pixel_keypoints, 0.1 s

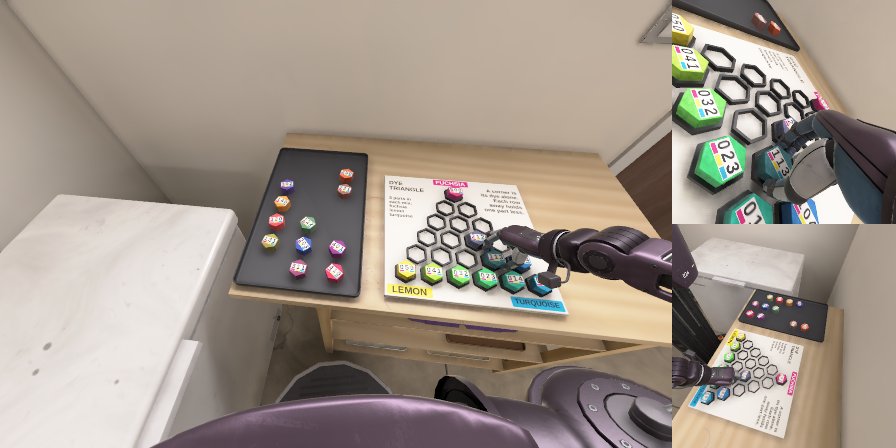R 355 73 560, 0 57 82, -39 -75 53, 31, tips 11 17 104, 20 60 106, 5 60 105, -9 36 47, -18 35 43. Base. Camera 1386, 0 -58 -82

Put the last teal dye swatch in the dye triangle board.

R690502503667564499649532505t500498500i500502500m500502500r500500500l500500500 B500500500
